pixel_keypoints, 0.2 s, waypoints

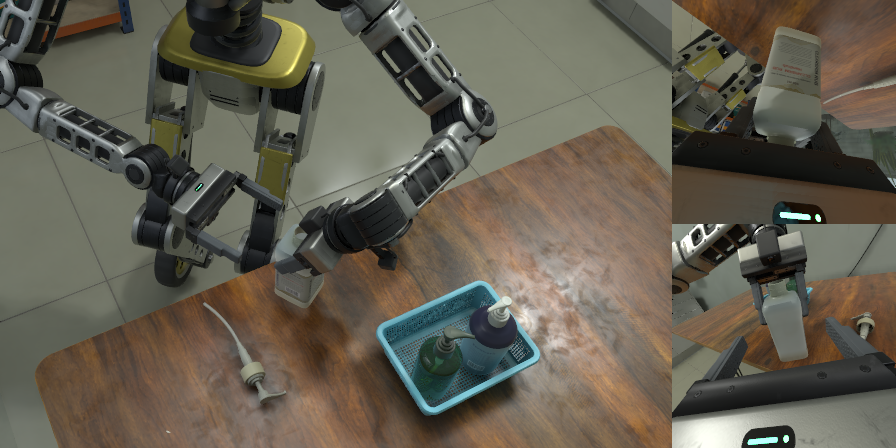R -127 7 1156, 86 48 -16, -48 68 -56, 110. L -62 40 1140, -57 23 79, -49 68 -55, 65. Camera 1042, 8 -60 -80

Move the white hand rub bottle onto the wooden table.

R356451500440465500396548500 L503512501440577493478500508
